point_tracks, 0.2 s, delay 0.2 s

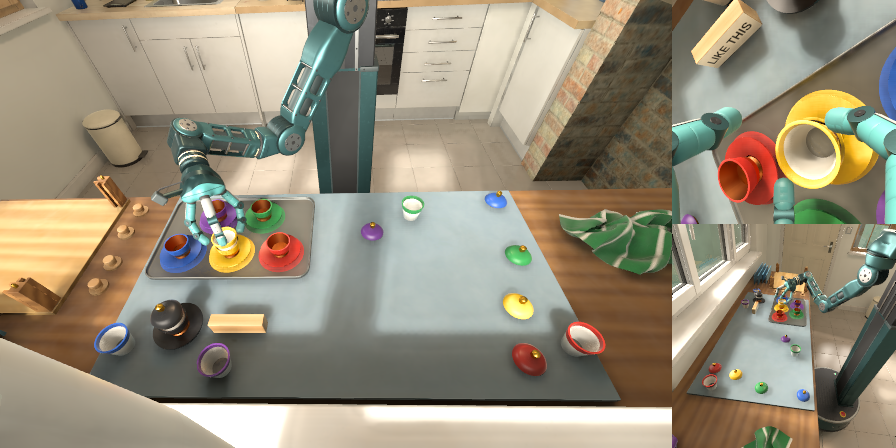R -260 25 686, 27 92 28, -33 -18 93, 74, tips 0 -46 152, 39 23 152, -39 23 152. Base. Camera 628, -4 -66 -75
0: (200.5, 183.6, 0.653)
1: (220.9, 238.7, 0.643)
2: (221.6, 229.8, 0.730)
3: (0.000, -0.046, 0.152)
4: (0.039, 0.023, 0.152)
5: (-0.039, 0.023, 0.152)
base: (0.000, 0.000, 0.000)

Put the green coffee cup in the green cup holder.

0: (218.7, 166.7, 0.629)
1: (243.6, 222.8, 0.624)
2: (239.1, 215.0, 0.711)
5: (-0.040, 0.024, 0.152)
